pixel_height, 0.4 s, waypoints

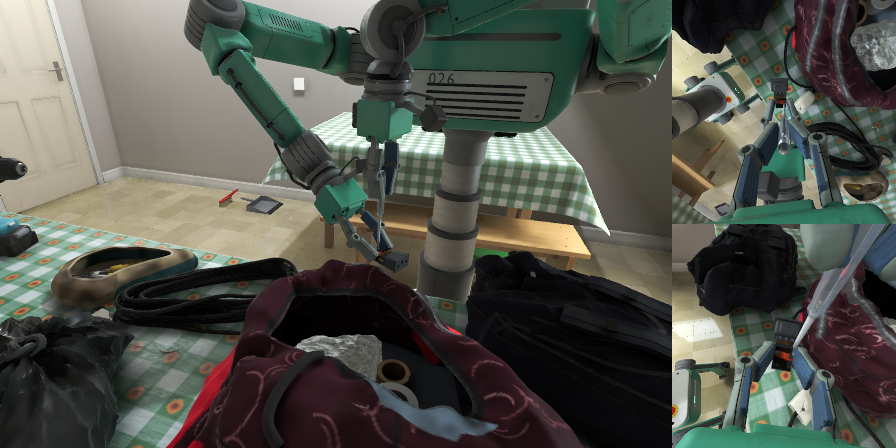R 73 305 539, 57 57 -59, -72 1 -69, 24. L 71 196 531, 0 100 0, -60 0 -80, 11. Base. Camera 421, 0 43 90, 100 -1 0

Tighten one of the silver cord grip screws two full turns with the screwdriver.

R377248116500500500476 L379190223500441500489 B500500500
